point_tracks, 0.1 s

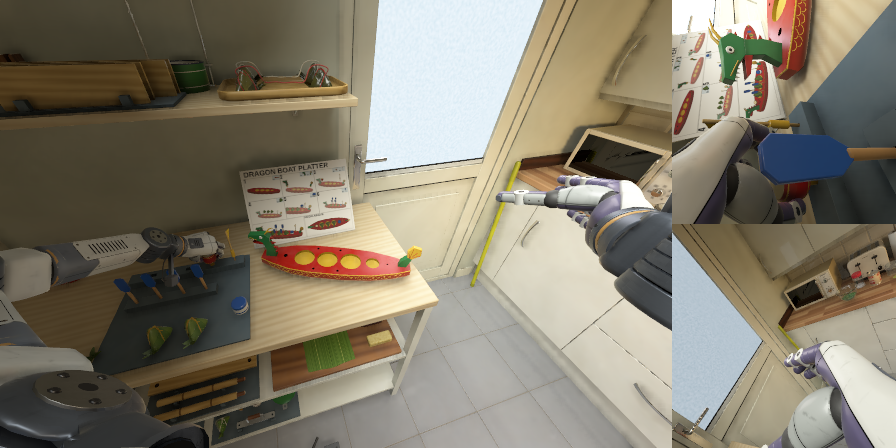R 299 -50 363, -29 -29 91, 95 -20 24, 96, tips 15 -12 123, 21 106 124, 4 106 125, -13 107 122, -28 104 102. L -432 111 832, -27 39 88, -86 31 -40, 36, tips 15 -20 124, 24 -71 125, 6 -70 125, -10 -40 62, -21 -39 56. Base. Head 24 38. Camera 672, 0 -79 -62
0: (656.8, 208.2, 0.253)
1: (505.7, 196.1, 0.349)
2: (564.8, 183.1, 0.376)
3: (0.015, -0.012, 0.123)
4: (0.021, 0.106, 0.124)
5: (0.004, 0.106, 0.125)
6: (-0.013, 0.107, 0.122)
7: (-0.028, 0.104, 0.102)
10: (201.0, 244.6, 0.727)
11: (199.6, 258.6, 0.821)
12: (217.2, 252.6, 0.844)
13: (0.015, -0.020, 0.124)
14: (0.024, -0.071, 0.125)
15: (0.006, -0.070, 0.125)
16: (-0.010, -0.040, 0.062)
17: (-0.021, -0.039, 0.056)
base: (0.000, 0.000, 0.000)
head: (0.416, 0.663)

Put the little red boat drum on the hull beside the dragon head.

0: (657.5, 208.5, 0.253)
1: (506.1, 196.3, 0.349)
2: (565.3, 183.3, 0.376)
10: (196.5, 234.9, 0.703)
11: (198.1, 249.7, 0.801)
12: (211.5, 245.4, 0.817)
13: (0.016, -0.029, 0.123)
14: (0.024, -0.067, 0.125)
15: (0.006, -0.066, 0.124)
16: (-0.010, -0.040, 0.059)
17: (-0.020, -0.040, 0.055)
